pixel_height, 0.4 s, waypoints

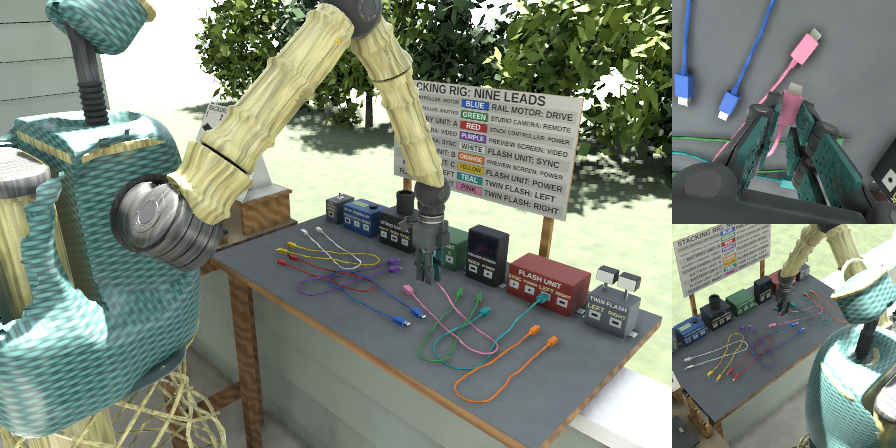R 225 657 1236, 1 100 0, 73 -1 68, 17. Base. Camera 739, -1 38 92, 100 2 0

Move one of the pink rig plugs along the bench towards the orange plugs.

R423279096499433500483 B500500500
